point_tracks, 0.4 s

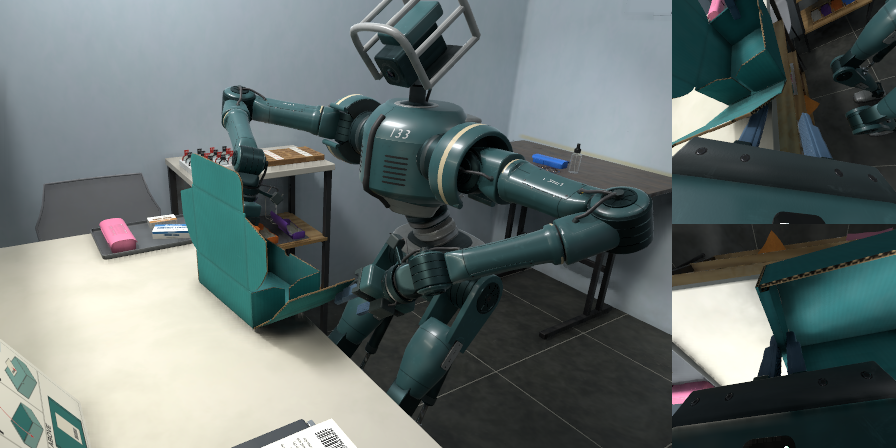R -242 57 1222, -23 95 20, 62 30 -73, 9. L 30 153 1015, -60 35 72, 78 46 42, 44. Base. Camera 1374, 3 -93 -37
0: (240.4, 197.7, 1.198)
1: (227.4, 245.4, 1.233)
2: (233.3, 249.6, 1.212)
10: (393.0, 286.3, 0.928)
11: (363.4, 309.2, 1.029)
12: (337.8, 296.0, 1.001)
base: (0.000, 0.000, 0.000)

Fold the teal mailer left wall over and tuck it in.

0: (240.7, 198.2, 1.198)
1: (228.4, 246.4, 1.230)
2: (232.6, 249.4, 1.215)
10: (369.3, 250.4, 0.934)
11: (341.7, 293.0, 1.008)
12: (323.6, 277.5, 1.005)
